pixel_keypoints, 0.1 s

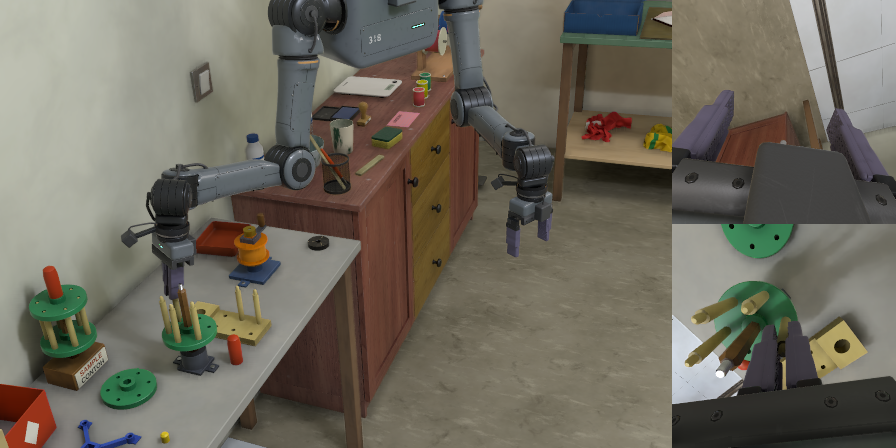R -338 139 1673, -6 92 38, -60 -34 73, 11. L 449 43 1881, 7 87 49, -79 35 -50, 94. Base. Camera 1092, -7 -87 -49

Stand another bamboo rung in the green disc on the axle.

R339525504341606506337600502 L692458500 B500500500
